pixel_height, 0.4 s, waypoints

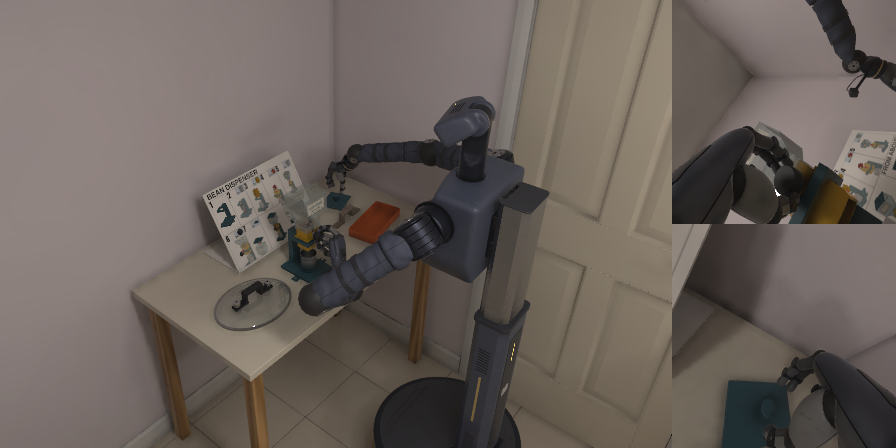R 3 1368 2219, 0 100 0, -62 0 79, 49, tips 15 15 124, 23 79 126, 6 79 125, -10 40 66, -21 39 60. L -52 1271 1749, -76 0 65, -33 87 -38, 26, tips 14 -26 124, 24 -67 125, 5 -67 125, -10 -43 56, -22 -42 51. Base. Camera 1441, 0 57 82, 100 0 0

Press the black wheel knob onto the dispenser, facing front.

R335187070500500500499t500500500i500500500m500499500r500500500l501500500 L318236168500500500485t505465486i498517494m501516493r500500500l501501500 B500500500
